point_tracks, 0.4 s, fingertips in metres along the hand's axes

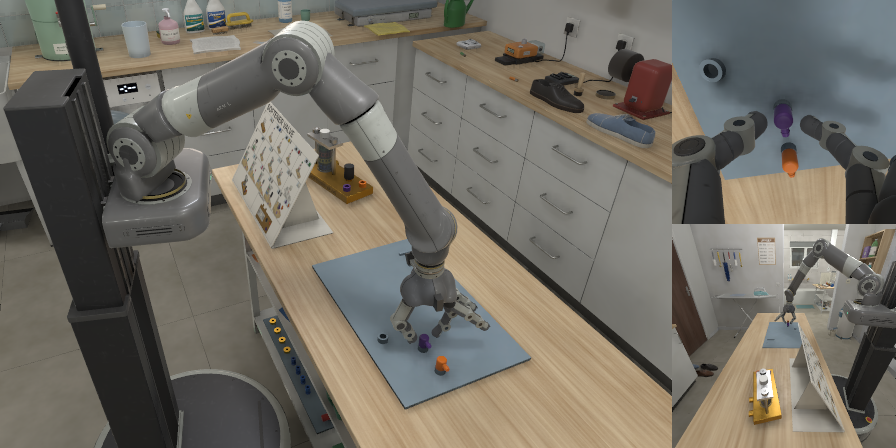R 194 235 1202, 5 82 57, 97 -17 17, 34, tips 0 -30 176, 30 125 157, 0 27 178, -30 125 157. Base. Camera 936, 0 -82 -57
0: (426.5, 289.4, 1.133)
1: (412.1, 332.9, 1.198)
2: (435.3, 327.9, 1.207)
3 thumb: (0.000, -0.030, 0.176)
4 index: (0.030, 0.125, 0.157)
5 middle: (0.000, 0.027, 0.178)
6 ring: (-0.030, 0.125, 0.157)
base: (0.000, 0.000, 0.000)

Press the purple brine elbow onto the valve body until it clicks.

0: (425.8, 293.6, 1.140)
1: (411.5, 336.7, 1.204)
2: (434.9, 331.6, 1.213)
5 middle: (0.000, 0.028, 0.178)
